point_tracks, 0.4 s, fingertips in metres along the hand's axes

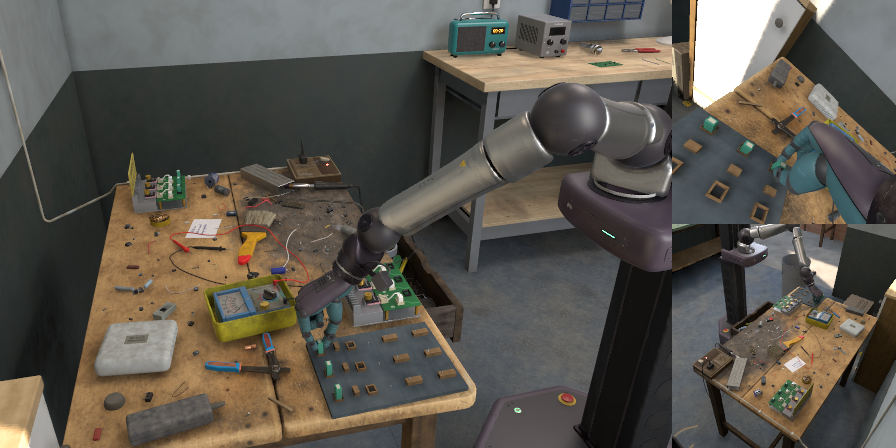R -30 214 1073, 1 89 46, -97 12 -23, 0, tips 15 37 124, 17 56 125, 7 44 64, -10 41 57, -22 40 52. Base. Camera 714, -1 -89 -46
0: (317.0, 285.5, 1.018)
1: (323.8, 340.4, 1.075)
2: (313.0, 342.3, 1.071)
3 thumb: (0.015, 0.037, 0.124)
4 index: (0.017, 0.056, 0.125)
5 middle: (0.007, 0.044, 0.064)
6 ring: (-0.010, 0.041, 0.057)
7 little: (-0.022, 0.040, 0.052)
base: (0.000, 0.000, 0.000)

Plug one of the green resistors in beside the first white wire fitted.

0: (319.4, 265.3, 1.005)
1: (326.1, 322.0, 1.062)
2: (315.2, 323.8, 1.057)
3 thumb: (0.017, 0.048, 0.120)
4 index: (0.018, 0.046, 0.122)
5 middle: (0.007, 0.045, 0.063)
6 ring: (-0.010, 0.043, 0.056)
7 little: (-0.021, 0.041, 0.051)
